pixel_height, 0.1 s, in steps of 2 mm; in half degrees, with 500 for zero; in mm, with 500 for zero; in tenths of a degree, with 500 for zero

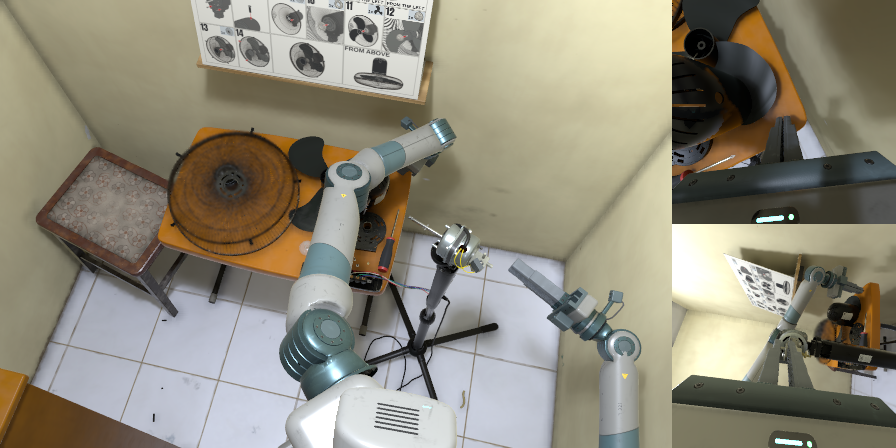R 358 1253 497, -75 -8 66, -6 100 6, 13. L 152 1566 937, -29 94 18, 53 0 85, 2. Base. Camera 2259, -3 90 44, 100 3 0

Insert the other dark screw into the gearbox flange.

R530275520487510544500 L411170370497503496502 B500500500
